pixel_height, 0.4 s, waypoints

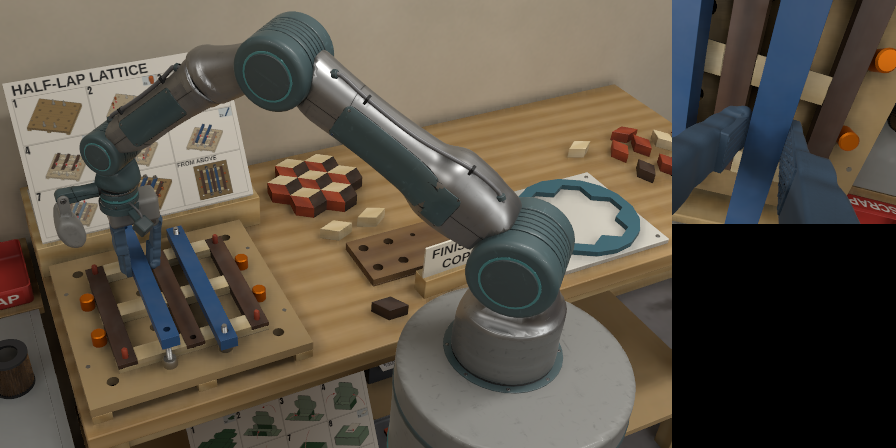R -339 969 1141, 0 100 0, -91 0 -41, 29. Base. Camera 1077, 1 60 80, 100 -2 0

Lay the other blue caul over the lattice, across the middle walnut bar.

R130268102500501499471 B500501500
